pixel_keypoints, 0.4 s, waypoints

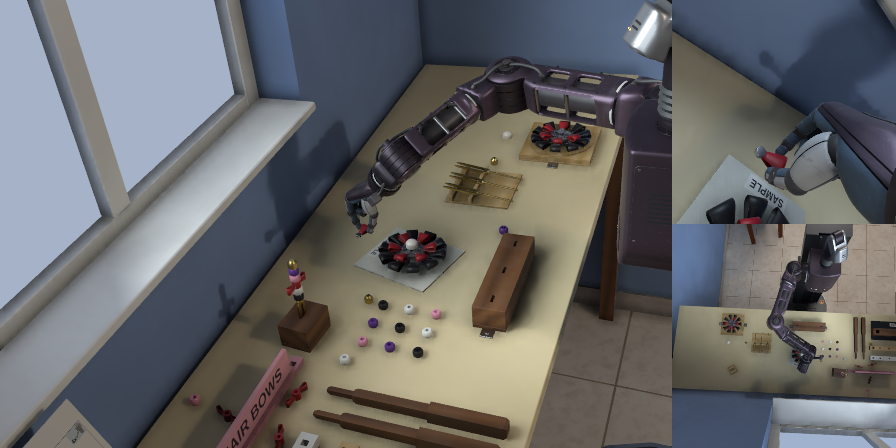R 55 4 1679, 11 82 57, -77 -29 57, 7, tips 13 24 104, 13 51 105, 5 37 60, -8 34 53, -18 33 48. Base. Camera 1021, -13 -82 -55

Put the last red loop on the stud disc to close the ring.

R570371551578449549571444548t500504499i500497499m500500500r500500501l500500500 B500500500
